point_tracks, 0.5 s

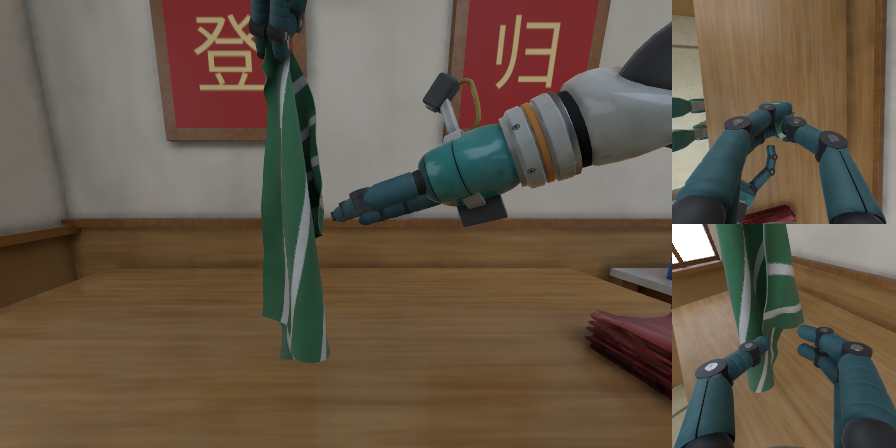R 25 -16 263, -73 26 63, 62 -14 77, 30, tips 0 -24 146, 12 23 147, -12 23 146. L -68 -197 251, -36 84 40, 10 -39 92, 0, tips 0 -1 142, 12 1 146, -12 -9 144. Base. Head 0 10. Camera 1103, 0 -99 -17
0: (470.9, 166.7, 0.187)
1: (343.7, 211.7, 0.244)
2: (367.2, 207.7, 0.282)
3: (0.000, -0.024, 0.146)
4: (0.012, 0.023, 0.147)
5: (-0.012, 0.023, 0.146)
10: (307.4, -109.4, 0.203)
11: (276.4, 48.1, 0.260)
12: (270.1, 42.2, 0.241)
13: (0.000, -0.001, 0.142)
14: (0.012, 0.001, 0.146)
15: (-0.012, -0.009, 0.144)
base: (0.000, 0.000, 0.000)
head: (-0.001, 0.173)

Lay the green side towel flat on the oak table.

0: (457.3, 165.1, 0.186)
1: (332.9, 211.9, 0.242)
2: (358.3, 207.9, 0.281)
10: (307.6, -109.4, 0.203)
11: (276.5, 48.1, 0.260)
12: (270.1, 42.0, 0.241)
13: (0.000, -0.021, 0.129)
14: (0.012, 0.021, 0.134)
15: (-0.012, 0.004, 0.137)
head: (0.001, 0.175)
